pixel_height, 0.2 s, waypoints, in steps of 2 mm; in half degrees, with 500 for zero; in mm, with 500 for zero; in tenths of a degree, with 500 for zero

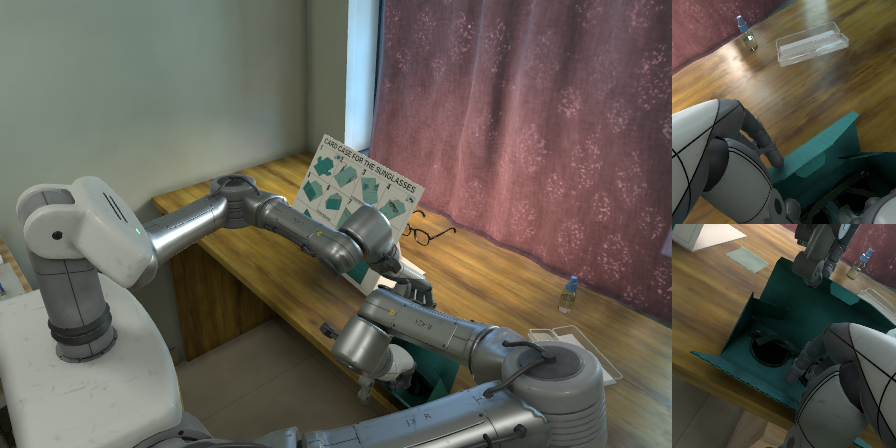R 103 799 720, -11 99 9, 78 3 62, 46, tips 12 8 133, 16 93 134, 7 47 80, -11 44 72. L 160 712 805, -4 95 -30, -87 -18 -46, 20, tips 15 -25 122, 17 -76 123, 7 -47 80, -11 -43 71. Base. Camera 1565, 1 51 86, 100 -2 0

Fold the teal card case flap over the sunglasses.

R379390380498500502501t500500500i501501501m499500500r500500500 L397332425496499496501t500500500i500501501m500500500r500500500 B500500500
